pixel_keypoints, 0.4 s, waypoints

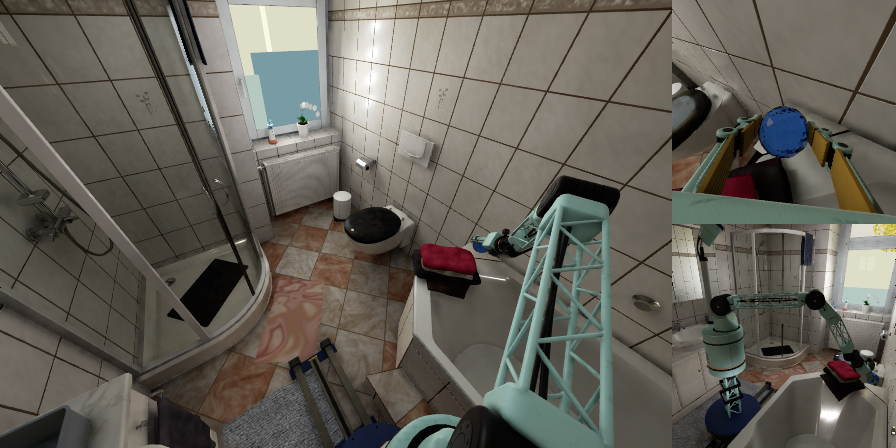R 856 121 1335, 18 8 98, 84 51 -19, 88. Base. Camera 1082, 0 -76 -65

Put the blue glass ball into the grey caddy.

R661514431641509437657521439 B500500500
